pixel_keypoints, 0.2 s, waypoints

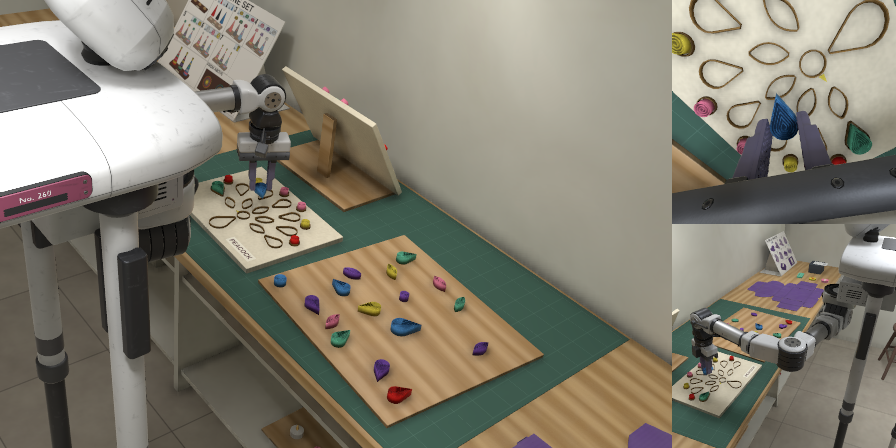R -170 -90 1862, -11 83 55, -97 4 -25, 27. Base. Camera 1843, 11 -83 -55

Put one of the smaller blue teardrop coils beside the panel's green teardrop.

R416356518422426516404424519 B500500500
